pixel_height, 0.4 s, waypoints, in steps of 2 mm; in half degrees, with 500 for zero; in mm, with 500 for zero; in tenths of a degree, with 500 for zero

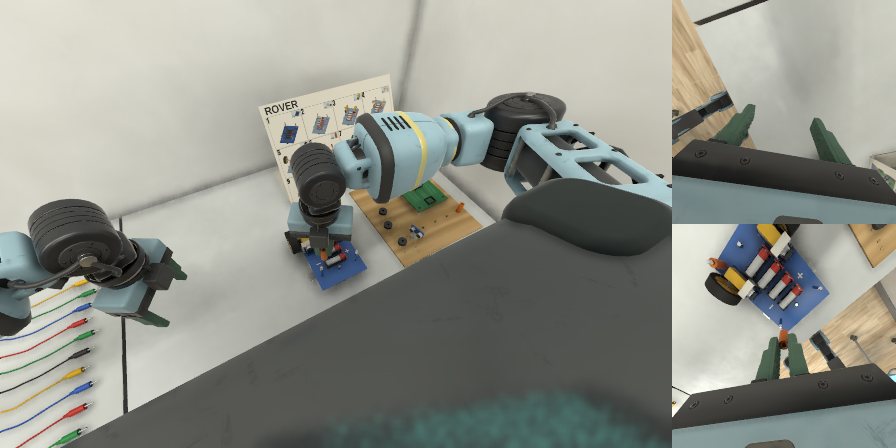R -26 460 271, 0 100 0, 100 0 -8, 12. L -308 459 166, 0 100 1, 1 -1 100, 78. Base. Camera 1371, 0 81 59, 100 0 0

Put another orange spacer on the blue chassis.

R320254445500495501488 L170297456 B500500500
